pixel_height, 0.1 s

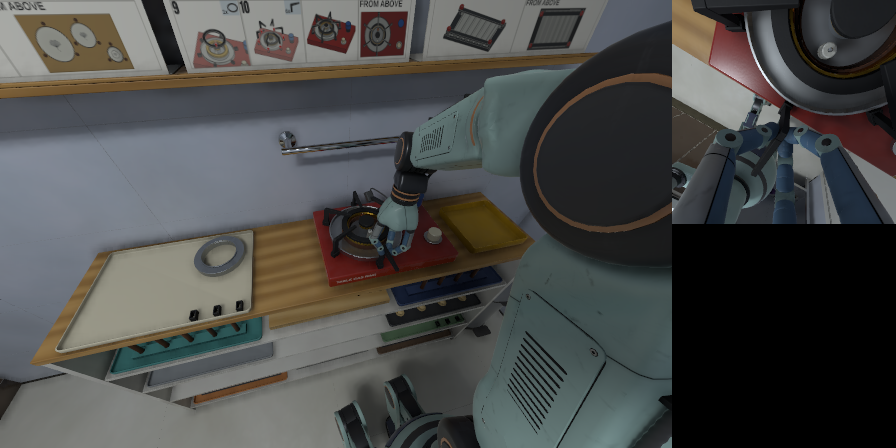R 132 462 371, -10 98 -15, 97 13 22, 1, tips 0 -14 146, 3 4 145, -4 4 144. Base. Head -23 45. Camera 584, 0 71 71, 100 0 0

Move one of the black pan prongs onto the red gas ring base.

R386249120501500500502t500516492i485489488m514490490 B500500500 E501500
